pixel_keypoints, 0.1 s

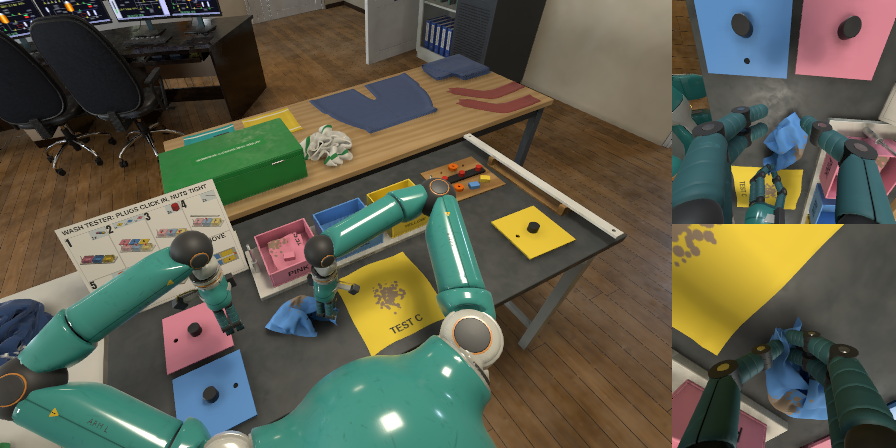R -13 224 906, 9 70 70, -27 70 -66, 1, tips 0 -9 143, 12 9 145, -12 9 145. L -239 211 779, 9 70 71, -44 -62 66, 35, tips 0 27 145, 12 -25 147, -12 -26 146. Base. Camera 850, -9 -70 -71

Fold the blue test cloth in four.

R489585500495621497493627503t500506497i500496499m500496499 L384590519398621516404648518t500500500i500500500m500500500
